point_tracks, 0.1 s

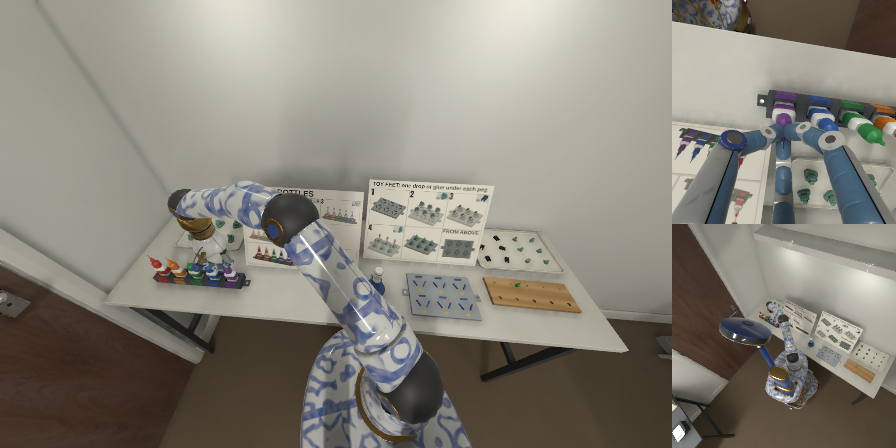R -360 129 718, 0 70 71, -89 -33 32, 2, tips 0 -8 145, 7 4 145, -9 4 145. Base. Camera 1508, 0 -69 -73
0: (207.7, 238.8, 0.632)
1: (225.2, 264.5, 0.714)
2: (220.2, 261.9, 0.721)
3: (0.000, -0.008, 0.145)
4: (0.007, 0.004, 0.145)
5: (-0.009, 0.004, 0.145)
base: (0.000, 0.000, 0.000)

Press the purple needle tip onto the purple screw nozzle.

0: (208.6, 240.3, 0.638)
1: (225.8, 265.6, 0.720)
2: (221.2, 263.2, 0.726)
3: (-0.001, -0.005, 0.144)
4: (0.002, 0.001, 0.142)
5: (-0.004, 0.003, 0.143)
